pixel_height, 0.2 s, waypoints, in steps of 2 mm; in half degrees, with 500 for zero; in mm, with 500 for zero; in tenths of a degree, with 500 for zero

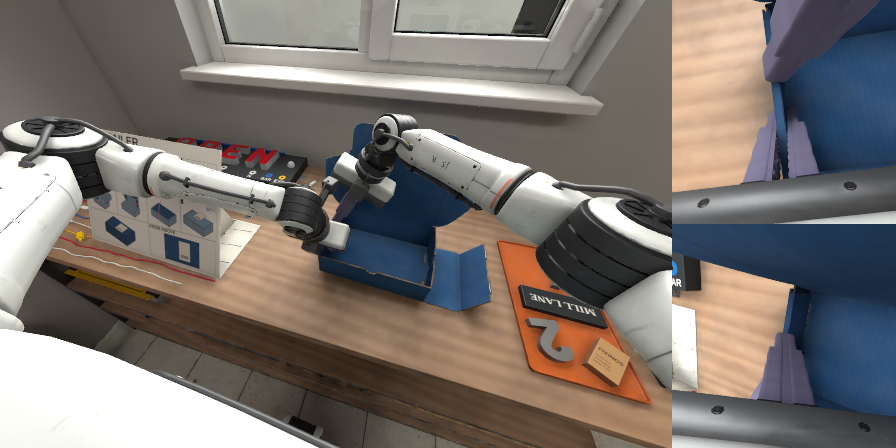R 3 411 426, -38 91 13, 86 40 -30, 0. L -17 472 387, 16 88 45, 94 0 -33, 8. Base. Camera 1277, 0 71 70, 100 0 0

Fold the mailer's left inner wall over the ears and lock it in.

R336225420499500497500 L329246402500500500500 B500500500
